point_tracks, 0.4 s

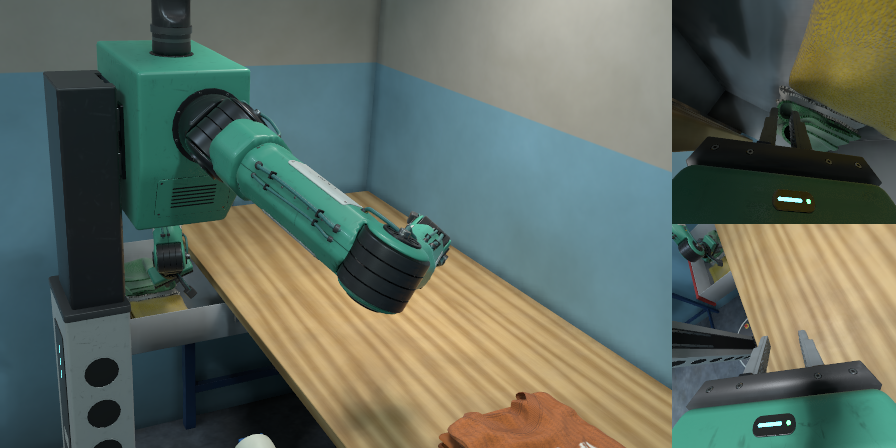R 87 133 1539, -35 49 80, 94 18 30, 42. L -460 159 2137, -18 35 92, -86 40 -32, 18. Base. Camera 1696, 6 -93 -37
0: (403.4, 262.3, 1.443)
1: (364.0, 286.6, 1.529)
2: (392.5, 291.6, 1.548)
10: (169.4, 267.2, 2.027)
11: (164.0, 282.7, 2.131)
12: (176.5, 277.0, 2.143)
base: (0.000, 0.000, 0.000)

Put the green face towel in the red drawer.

0: (403.4, 262.3, 1.443)
1: (363.9, 286.6, 1.529)
2: (392.5, 291.5, 1.548)
10: (165.4, 259.4, 1.992)
11: (159.0, 276.1, 2.095)
12: (173.9, 269.5, 2.109)
